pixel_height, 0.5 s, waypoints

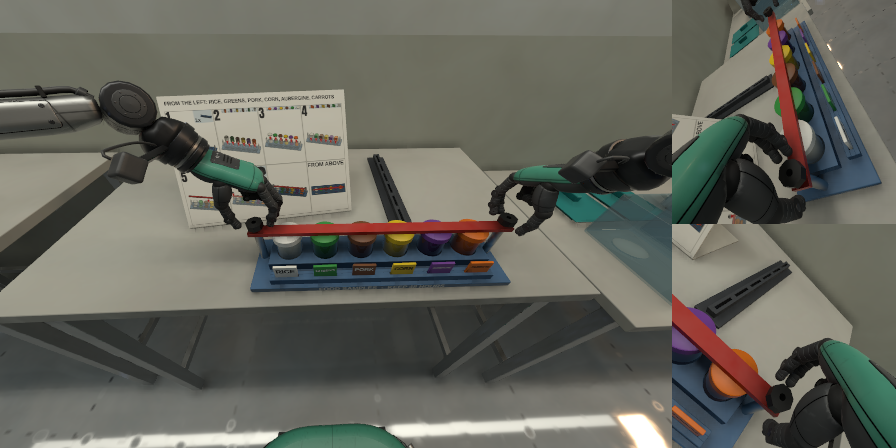R 337 291 318, 2 100 -1, -20 1 98, 44, tips 15 17 124, 24 76 126, 7 77 126, -10 40 63, -21 39 59. L -154 290 308, -2 100 0, -97 -2 -26, 44, tips 15 -17 125, 24 -77 126, 6 -76 125, -10 -41 64, -22 -39 59. Base. Head -2 34. Camera 410, 0 70 72, 100 -1 0

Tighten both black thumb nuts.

R509217119500408501499t500500500i500500500m500500500r500500503l500500501 L252219120501405500501t500500500i500500500m500500500r500501502l500500501 B500500500 E501499
